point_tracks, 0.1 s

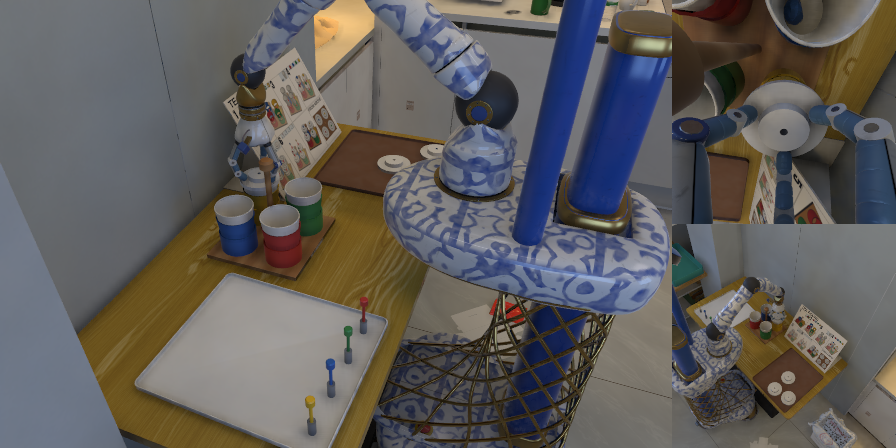R -185 -125 1311, 1 80 60, -79 -37 50, 59, tips 0 -38 146, 32 18 146, -32 19 146. Base. Camera 1558, -1 -80 -60
0: (253.2, 126.0, 1.239)
1: (270.0, 176.5, 1.292)
2: (246.6, 166.0, 1.331)
3: (0.000, -0.038, 0.146)
4: (0.032, 0.018, 0.146)
5: (-0.032, 0.019, 0.146)
base: (0.000, 0.000, 0.000)

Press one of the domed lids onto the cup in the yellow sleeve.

0: (253.1, 123.2, 1.235)
1: (271.6, 174.6, 1.286)
2: (245.1, 162.8, 1.330)
3: (0.000, -0.043, 0.147)
4: (0.037, 0.021, 0.146)
5: (-0.037, 0.021, 0.147)
